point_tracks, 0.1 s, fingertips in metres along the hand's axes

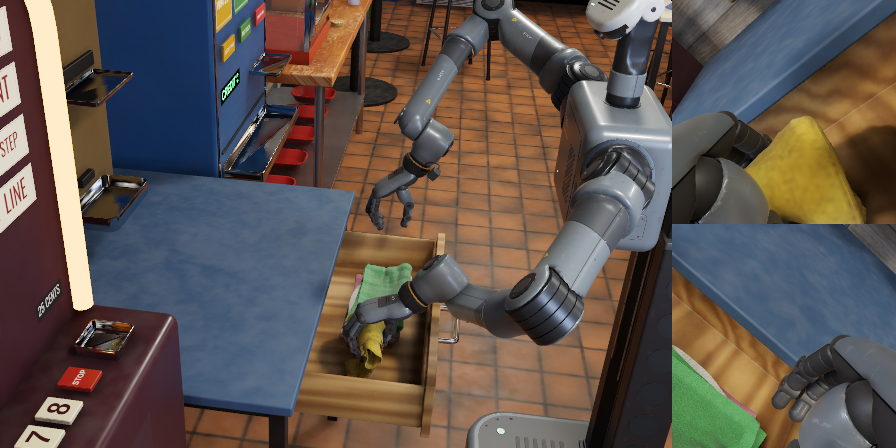R 129 -5 1879, 8 88 47, -99 3 12, 38, tips 17 19 123, 26 74 125, 6 74 124, -15 74 121. L 64 240 1629, -19 87 46, 98 18 6, 26, tips 17 -27 123, 26 -69 125, 6 -70 125, -14 -65 121. Base. Camera 1705, 3 -88 -48
0: (388.1, 174.0, 1.822)
1: (403.4, 220.5, 1.875)
2: (378.2, 221.2, 1.882)
3 thumb: (0.017, 0.019, 0.123)
4 index: (0.026, 0.074, 0.125)
5 middle: (0.006, 0.074, 0.124)
6 ring: (-0.015, 0.074, 0.121)
10: (379.5, 293.1, 1.574)
11: (378.1, 344.4, 1.631)
12: (355.7, 340.5, 1.628)
13 thumb: (0.017, -0.027, 0.123)
14 index: (0.026, -0.069, 0.125)
15 middle: (0.006, -0.070, 0.125)
16 ring: (-0.014, -0.065, 0.121)
base: (0.000, 0.000, 0.000)

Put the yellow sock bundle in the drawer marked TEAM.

0: (388.1, 174.0, 1.822)
1: (403.3, 220.5, 1.875)
2: (378.2, 221.2, 1.882)
4 index: (0.026, 0.075, 0.125)
10: (381.0, 295.8, 1.578)
11: (381.5, 347.1, 1.634)
12: (359.4, 343.9, 1.632)
13 thumb: (0.017, -0.028, 0.123)
14 index: (0.026, -0.069, 0.124)
15 middle: (0.006, -0.071, 0.125)
